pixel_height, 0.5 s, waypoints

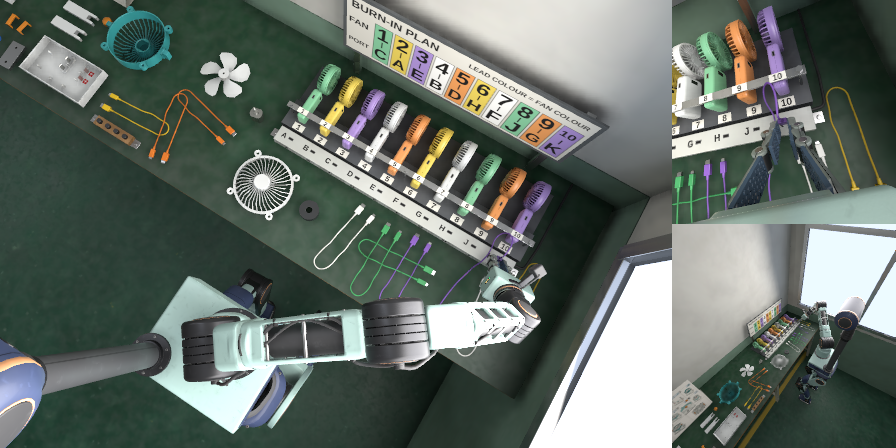R 391 1159 133, 19 85 49, 87 9 -49, 15. Base. Camera 1232, -1 98 20, 100 1 0

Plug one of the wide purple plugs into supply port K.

R497263074500500500485 B500500500
